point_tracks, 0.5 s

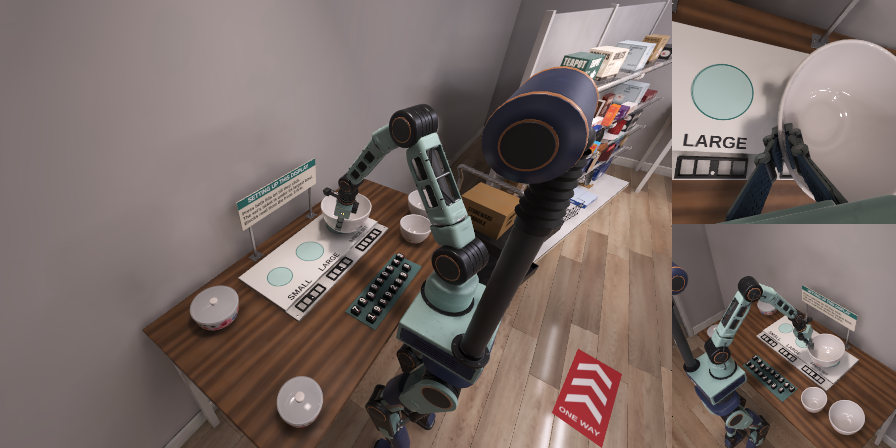R 13 7 1322, -14 55 83, 25 -79 56, 6. Base. Camera 944, 1 -78 -62
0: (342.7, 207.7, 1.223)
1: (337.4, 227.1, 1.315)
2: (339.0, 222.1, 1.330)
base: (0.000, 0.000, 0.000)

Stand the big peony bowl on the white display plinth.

0: (342.6, 211.7, 1.234)
1: (337.8, 229.9, 1.328)
2: (338.9, 226.1, 1.339)
